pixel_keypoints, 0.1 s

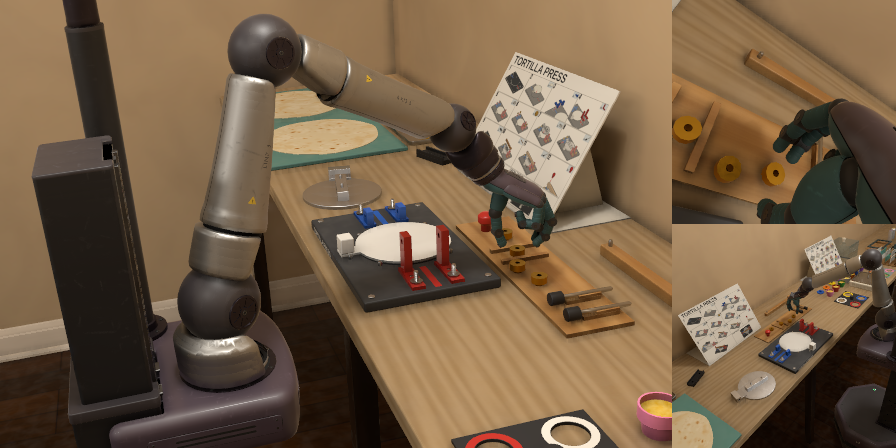R 310 24 1430, 7 92 38, 100 -8 2, 42, tips 15 18 124, 24 77 126, 6 75 125, -10 40 66, -21 39 60. Base. Camera 682, -7 -92 -39

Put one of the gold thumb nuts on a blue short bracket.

R676416512658516512691512511t500501500i500498500m500498500r500500500l500500500 B500500500
